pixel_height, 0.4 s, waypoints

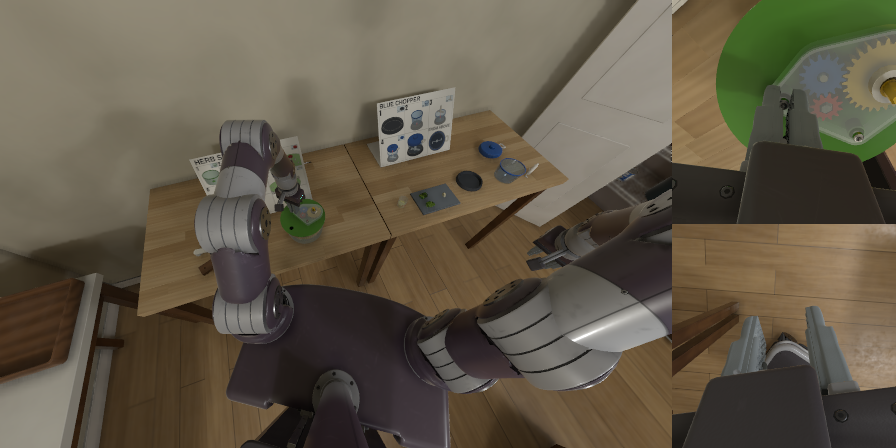R 545 555 225, 29 94 18, 54 -1 -84, 34. L -165 739 504, 0 100 0, 90 0 -43, 8. Base. Camera 871, 0 86 51, 100 0 0

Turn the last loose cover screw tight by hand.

R541256316 L293208133500601501492 B500500500
